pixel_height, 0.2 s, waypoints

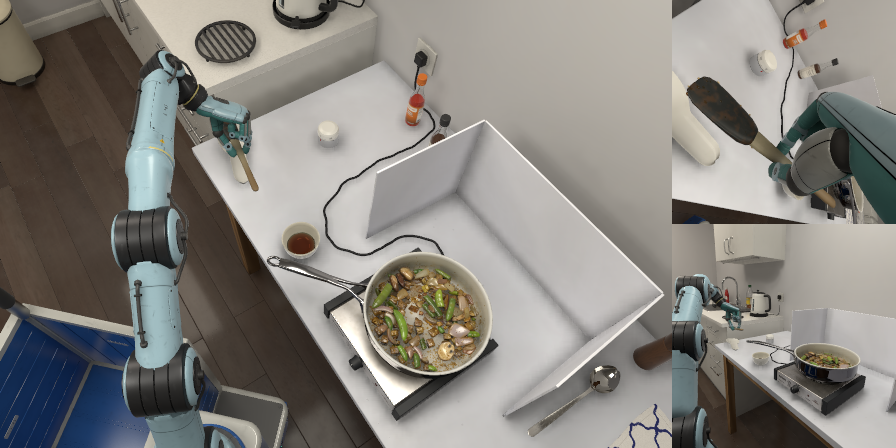R -217 1036 812, 15 89 -43, 93 2 36, 3, tips 19 42 148, 20 72 149, 8 54 75, -12 51 67, -26 50 60. Camera 1195, 3 87 50, 100 -3 0

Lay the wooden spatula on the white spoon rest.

R230145118506502499497t502522492i503477491m500499501r500500499l500500500
